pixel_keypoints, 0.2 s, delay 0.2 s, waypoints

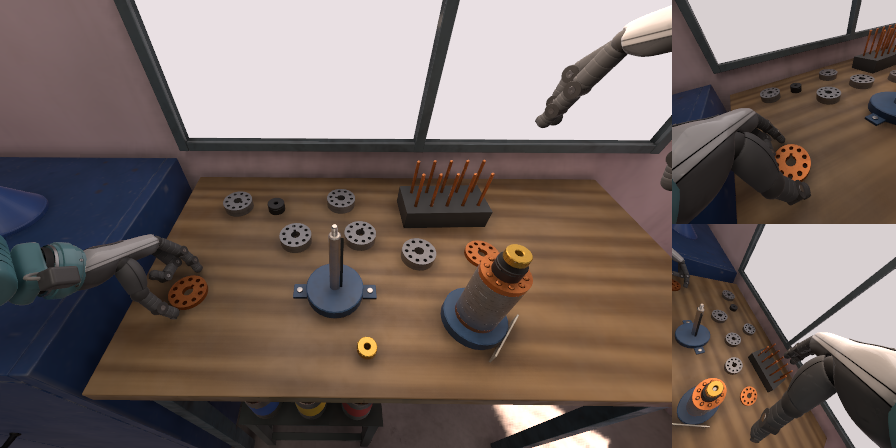R 251 -76 272, 0 69 72, -40 -66 63, 96, tips 15 -12 123, 21 106 124, 4 106 125. L -240 99 460, 51 66 55, -6 67 -74, 47, tips 15 -4 124, 15 -89 126, 6 -44 74. Base. Head 1 46. Camera 1267, 0 -69 -72

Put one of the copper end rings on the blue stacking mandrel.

R877132501838428500713337500t500500500 L277520499340615509355571490t500492500i500509500m500500500 B500500500
